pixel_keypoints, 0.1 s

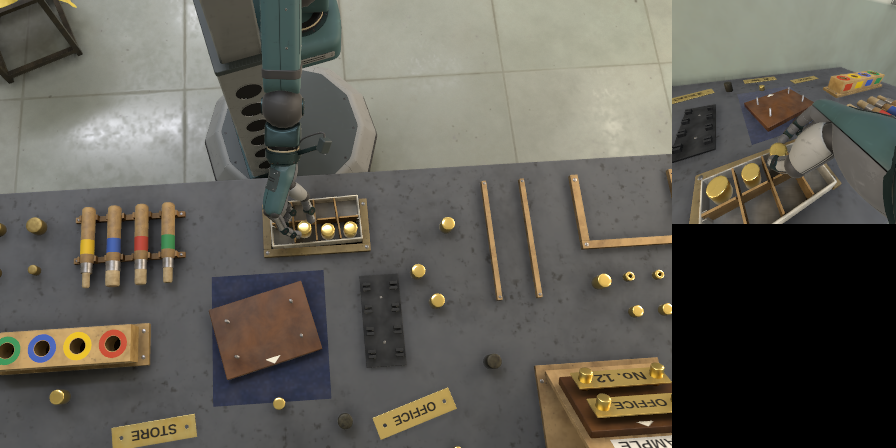R -64 3 1180, 46 60 66, -65 73 -21, 12, tips 15 28 124, 15 66 125, 7 44 64. Base. Camera 1207, 1 -27 -96

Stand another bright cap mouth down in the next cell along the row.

R435447517470499514464510517t500505499i501495499m500500500 B500500500
